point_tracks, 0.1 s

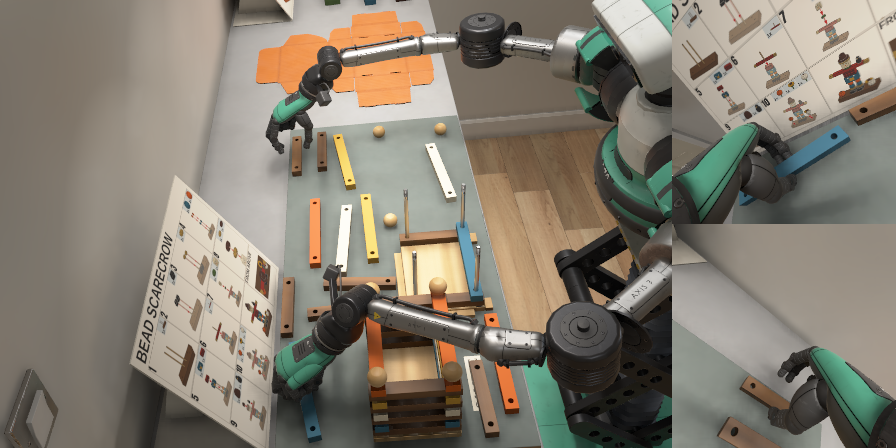R -100 -184 1681, 9 74 66, -99 10 2, 44, tips 15 17 124, 24 76 126, 6 76 125, -9 40 66, -21 39 59. L -56 277 1224, 10 73 68, 97 -21 9, 17, tips 15 -29 124, 24 -62 125, 6 -62 125, -10 -40 64, -19 -35 60. Base. Camera 1886, -10 -74 -67
0: (285.3, 100.2, 1.601)
1: (305.9, 142.7, 1.680)
2: (278.6, 145.6, 1.682)
3: (0.015, 0.017, 0.124)
4: (0.024, 0.076, 0.126)
5: (0.006, 0.076, 0.125)
6: (-0.009, 0.040, 0.066)
7: (-0.021, 0.039, 0.059)
10: (292.4, 342.7, 1.142)
11: (312.8, 383.5, 1.226)
12: (291.3, 388.5, 1.222)
13: (0.015, -0.029, 0.124)
14: (0.024, -0.062, 0.125)
15: (0.006, -0.062, 0.125)
16: (-0.010, -0.040, 0.064)
17: (-0.019, -0.035, 0.060)
base: (0.000, 0.000, 0.000)

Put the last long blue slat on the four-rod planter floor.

0: (285.3, 100.2, 1.601)
1: (305.8, 142.7, 1.680)
2: (278.8, 145.6, 1.682)
5: (0.006, 0.076, 0.126)
6: (-0.010, 0.040, 0.065)
7: (-0.020, 0.039, 0.059)
10: (292.6, 338.5, 1.138)
11: (308.8, 380.8, 1.220)
12: (295.7, 383.8, 1.219)
13: (0.017, -0.044, 0.120)
14: (0.023, -0.055, 0.123)
15: (0.006, -0.056, 0.123)
17: (-0.019, -0.035, 0.061)
